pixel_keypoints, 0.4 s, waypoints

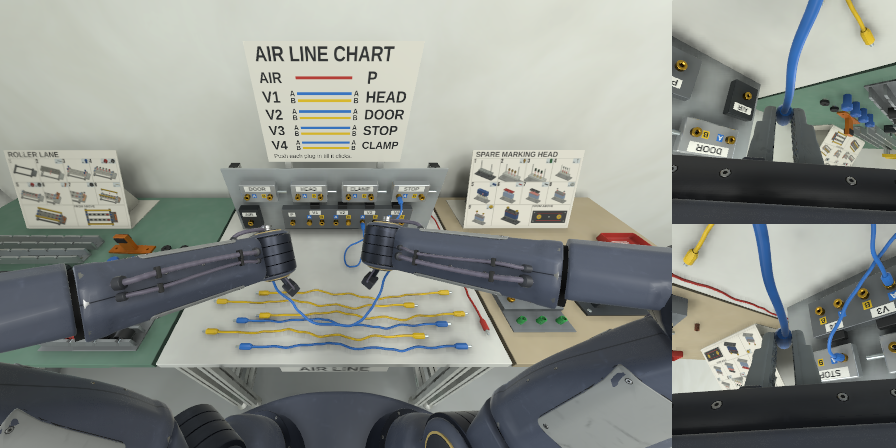R 173 58 577, 42 10 90, -79 -44 42, 14. L -205 80 563, -45 13 88, -72 52 -45, 14. Base. Camera 626, 0 -74 -67

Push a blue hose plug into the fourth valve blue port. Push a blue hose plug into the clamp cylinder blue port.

R522479601527485610521482589 L435518539438517566445513543 B500500500
